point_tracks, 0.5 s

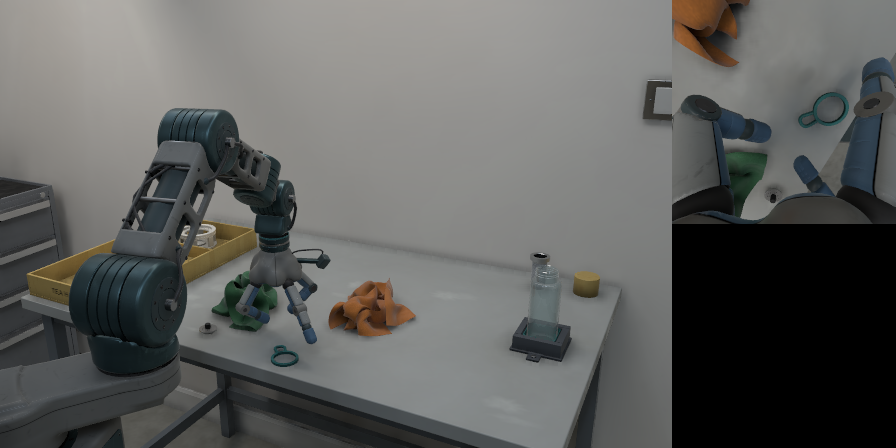R -117 197 1337, 2 95 31, -81 20 -55, 43, tips 0 -32 133, 120 0 141, 0 30 135, -120 0 141. Base. Camera 650, -2 -95 -31
0: (274.6, 265.0, 1.299)
1: (290.7, 315.7, 1.354)
2: (263.9, 324.5, 1.320)
3: (0.000, -0.032, 0.133)
4: (0.120, 0.000, 0.141)
5: (0.000, 0.030, 0.135)
6: (-0.120, 0.000, 0.141)
base: (0.000, 0.000, 0.000)

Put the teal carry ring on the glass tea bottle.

0: (280.9, 290.1, 1.235)
1: (299.8, 341.5, 1.293)
2: (267.1, 353.0, 1.252)
3: (0.000, -0.037, 0.135)
4: (0.124, 0.000, 0.138)
5: (0.000, 0.036, 0.135)
6: (-0.124, 0.000, 0.138)
